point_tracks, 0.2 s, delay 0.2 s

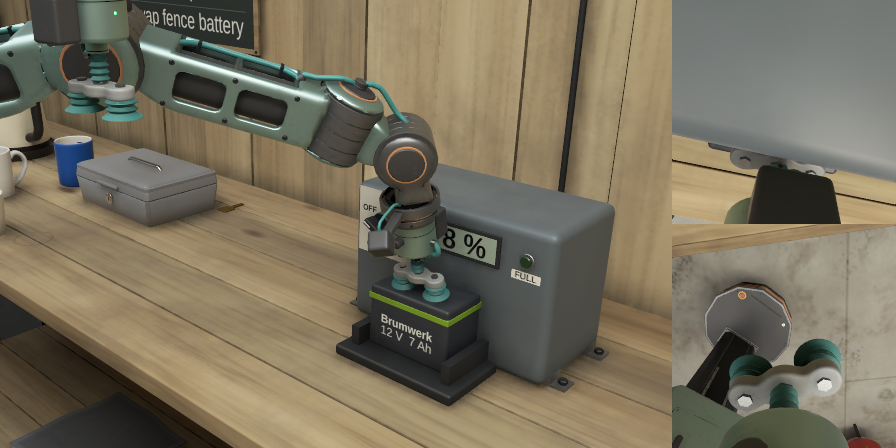R -193 -92 636, -1 93 36, 82 21 -54, 40. L 104 80 944, 15 85 51, 74 24 -62, 40. Camera 510, 1 -94 -35
0: (87.5, -39.9, 0.593)
1: (79.7, 107.7, 0.652)
2: (126.9, 117.4, 0.620)
10: (409.5, 204.1, 0.883)
11: (439.4, 294.8, 0.925)
12: (400.0, 280.5, 0.963)

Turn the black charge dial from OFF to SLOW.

0: (87.0, -40.6, 0.593)
1: (79.2, 107.1, 0.651)
2: (126.4, 116.9, 0.619)
10: (382.3, 195.3, 0.865)
11: (431.0, 270.4, 0.925)
12: (387.8, 263.7, 0.957)
